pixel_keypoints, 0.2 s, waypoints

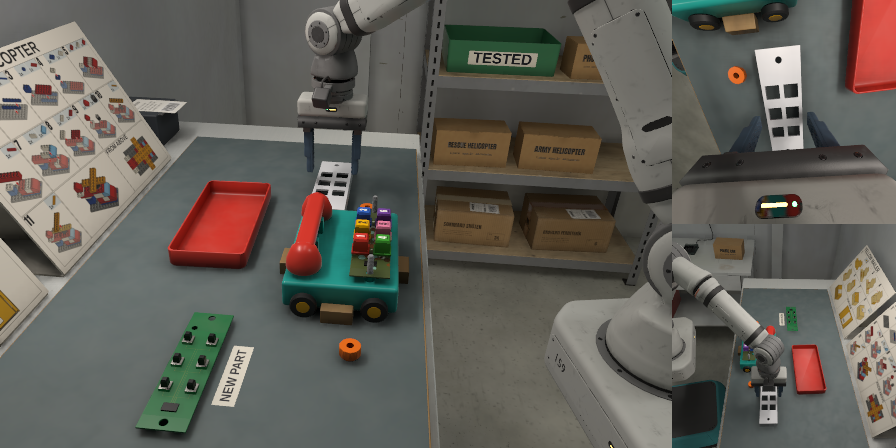R -6 -102 978, -1 87 49, -99 -6 9, 66. Camera 464, 2 -87 -49

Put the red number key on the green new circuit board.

R497277470510386470483382473
